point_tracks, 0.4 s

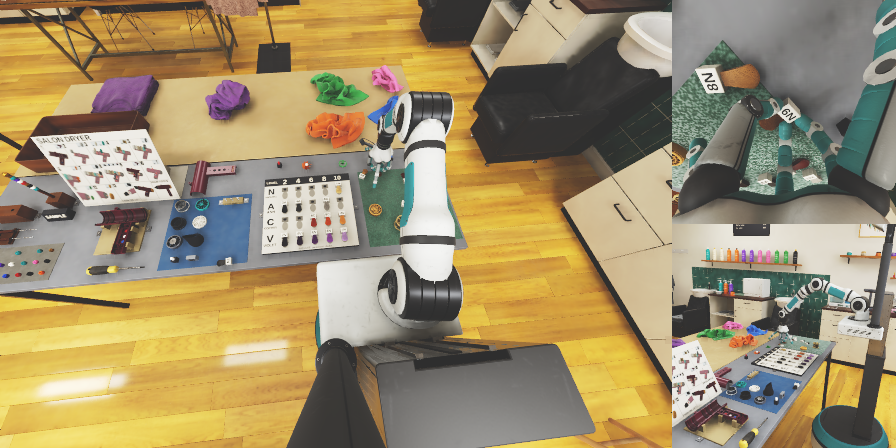R 201 -272 1086, 0 42 91, 100 -9 4, 23, tips 0 -15 148, 111 -36 130, 12 20 147, -10 17 146, -112 -36 130. Base. Camera 1688, 0 -43 -90
0: (381.1, 149.0, 0.977)
1: (372.1, 167.2, 1.085)
2: (380.7, 166.6, 1.087)
3: (0.000, -0.015, 0.148)
4: (0.111, -0.036, 0.130)
5: (0.012, 0.020, 0.147)
6: (-0.010, 0.017, 0.146)
7: (-0.112, -0.036, 0.130)
base: (0.000, 0.000, 0.000)

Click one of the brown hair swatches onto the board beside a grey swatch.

0: (381.5, 147.5, 0.969)
1: (373.9, 165.9, 1.077)
2: (379.6, 165.4, 1.078)
3: (0.000, 0.009, 0.133)
4: (0.112, -0.037, 0.129)
5: (0.003, 0.001, 0.136)
6: (-0.002, 0.000, 0.135)
7: (-0.111, -0.036, 0.130)
